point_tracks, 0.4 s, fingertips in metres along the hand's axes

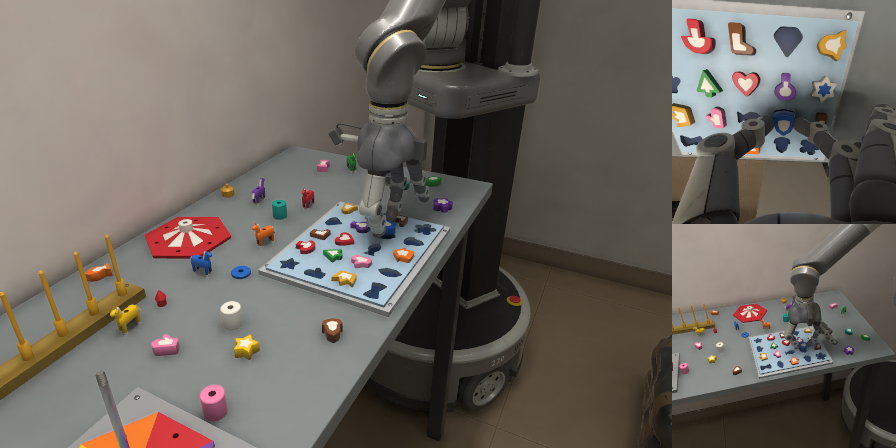R 85 -10 897, 2 87 49, 49 -44 76, 26, tips 0 -26 176, 30 116 165, 0 23 178, -30 111 168. Base. Camera 1278, -2 -87 -49
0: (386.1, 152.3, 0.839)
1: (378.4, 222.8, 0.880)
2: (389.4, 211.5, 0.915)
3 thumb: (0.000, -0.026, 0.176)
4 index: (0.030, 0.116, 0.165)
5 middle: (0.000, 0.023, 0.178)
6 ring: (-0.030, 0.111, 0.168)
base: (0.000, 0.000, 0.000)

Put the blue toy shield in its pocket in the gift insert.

0: (386.3, 156.3, 0.840)
1: (380.3, 224.6, 0.887)
2: (388.0, 216.8, 0.911)
3 thumb: (0.000, -0.023, 0.175)
5 middle: (0.000, 0.018, 0.177)
6 ring: (-0.030, 0.117, 0.163)
